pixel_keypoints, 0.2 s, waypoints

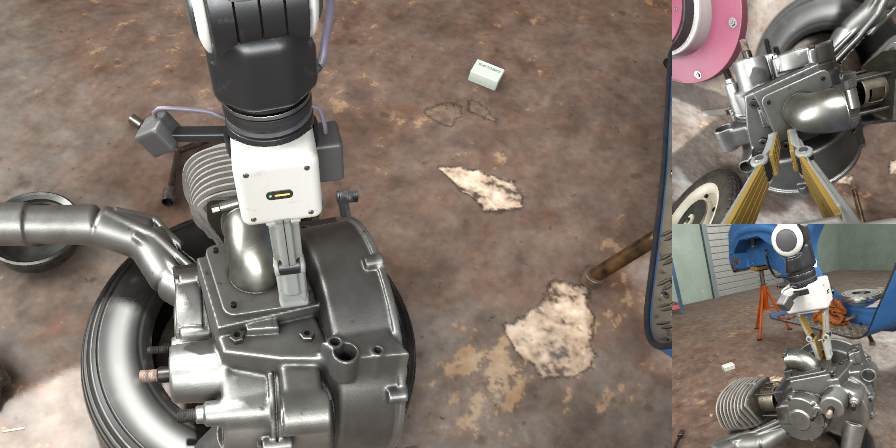R -40 51 628, 4 71 70, -14 -69 71, 13. Camera 871, 10 -60 -79

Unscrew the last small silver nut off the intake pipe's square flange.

R449438497463602502451571493
